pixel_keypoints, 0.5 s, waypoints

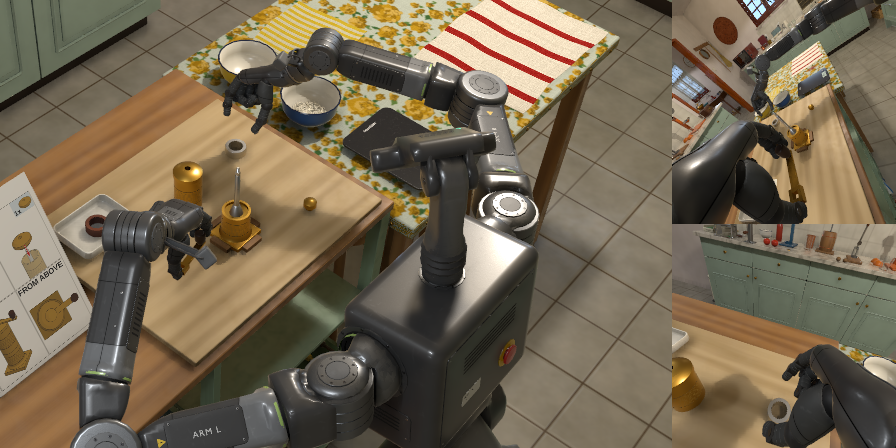R -184 -207 2193, -37 85 37, -78 -50 38, 37, tips 15 11 124, 15 83 126, 6 43 74, -10 40 66, -21 39 60. L -234 44 1774, -2 54 84, -37 78 -51, 68, tips 15 -6 124, 24 -93 126, 6 -85 125, -10 -43 56, -22 -42 51. Base. Camera 1571, 9 -69 -72

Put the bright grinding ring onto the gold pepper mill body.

R428287518417376519397358517t500501500i500500500m500500500r500500499l500500500 L345478500343567502363512498t501485500i497513501m501504500r500500500l501501500 B500500500
